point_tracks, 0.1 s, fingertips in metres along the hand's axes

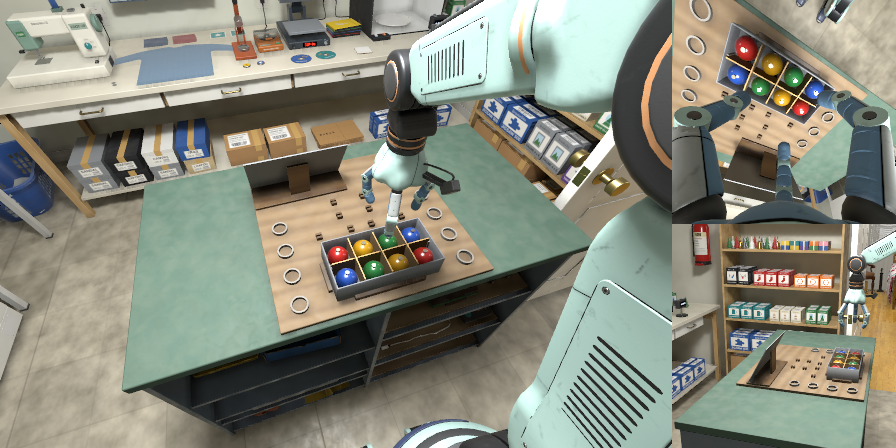R 107 -27 598, 0 64 76, -95 24 -20, 84, tips 0 -50 147, 44 25 147, -43 25 147. Base. Camera 1536, 0 -65 -76
0: (401.0, 158.9, 0.506)
1: (415.4, 203.0, 0.609)
2: (365.5, 215.4, 0.588)
3 thumb: (0.000, -0.050, 0.147)
4 index: (0.044, 0.025, 0.147)
5 middle: (-0.043, 0.025, 0.147)
base: (0.000, 0.000, 0.000)

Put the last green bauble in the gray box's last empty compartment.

0: (400.8, 157.7, 0.503)
1: (415.4, 202.6, 0.605)
2: (365.3, 214.9, 0.584)
4 index: (0.043, 0.025, 0.147)
